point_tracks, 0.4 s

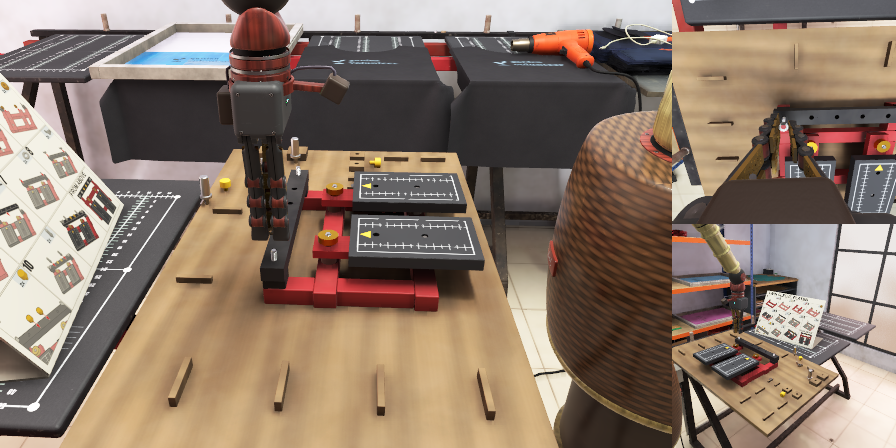R -79 -4 671, 0 87 49, 4 -49 87, 14. Camera 461, -1 -87 -50
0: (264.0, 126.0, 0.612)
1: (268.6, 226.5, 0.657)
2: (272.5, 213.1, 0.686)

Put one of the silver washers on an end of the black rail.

0: (264.9, 141.6, 0.621)
1: (269.7, 238.7, 0.668)
2: (273.0, 226.6, 0.694)
